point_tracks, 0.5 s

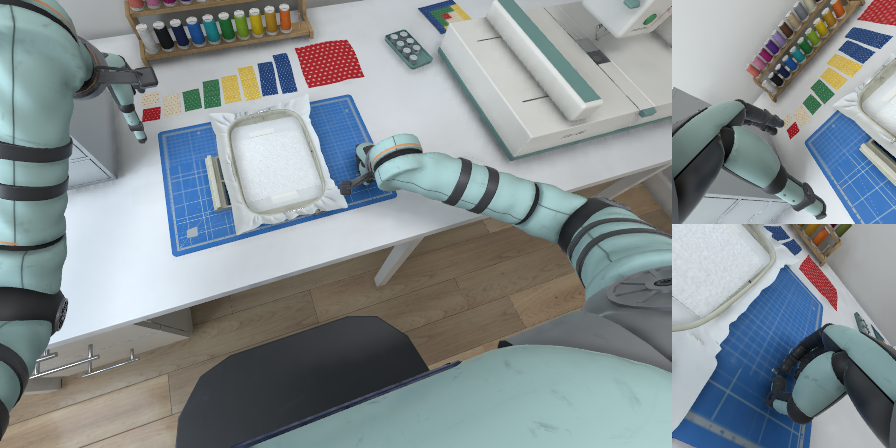R 55 -103 661, -5 41 91, -17 -90 40, 1, tips 15 30 91, 15 49 92, 6 37 62. L -296 -170 467, -5 42 91, 31 87 -38, 81, tips 13 10 103, 18 -89 104, 3 -89 105. Camera 556, 5 -42 -91
0: (369.3, 137.1, 0.552)
1: (361.7, 178.6, 0.657)
2: (359.7, 170.5, 0.665)
3: (0.015, 0.030, 0.091)
4: (0.015, 0.049, 0.092)
5: (0.006, 0.037, 0.062)
10: (83.0, 31.8, 0.358)
11: (139.7, 135.5, 0.447)
12: (135.2, 86.5, 0.486)
13: (0.013, 0.010, 0.103)
14: (0.018, -0.089, 0.104)
15: (0.003, -0.089, 0.105)

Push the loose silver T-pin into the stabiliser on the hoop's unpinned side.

0: (369.0, 138.8, 0.556)
1: (361.5, 179.7, 0.661)
2: (359.6, 171.8, 0.669)
3: (0.015, 0.032, 0.091)
4: (0.015, 0.048, 0.092)
10: (83.0, 31.9, 0.358)
11: (139.7, 135.5, 0.447)
12: (135.2, 86.4, 0.486)
